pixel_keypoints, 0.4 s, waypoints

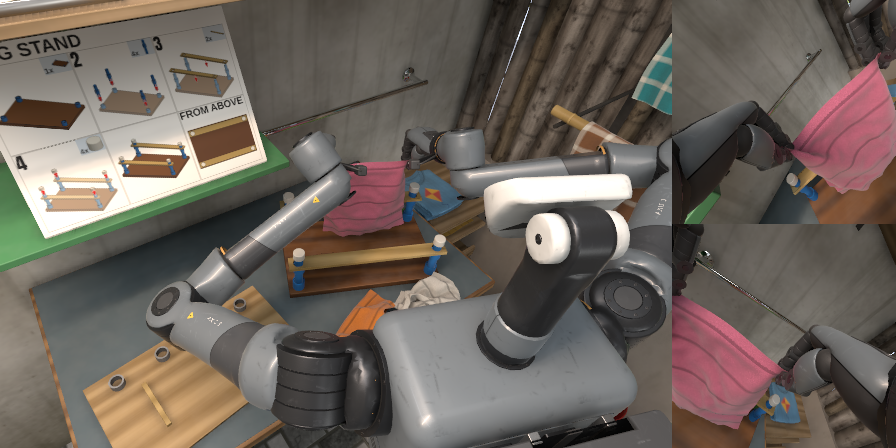R 172 -145 1044, -15 46 88, -25 -88 41, 0, tips 16 42 123, 24 50 125, 6 49 126, -13 47 121. L -27 -124 1005, -5 46 89, -5 89 -46, 0, tips 15 -42 124, 24 -52 125, 6 -47 124, -13 -47 121. Base. Camera 1730, 7 -70 -71

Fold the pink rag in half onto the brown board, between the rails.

R582366531568416528566407528t506529485i498480490m500489494r500500500 L488376532485430529484416531t506470485i498521490m500507496r500500500
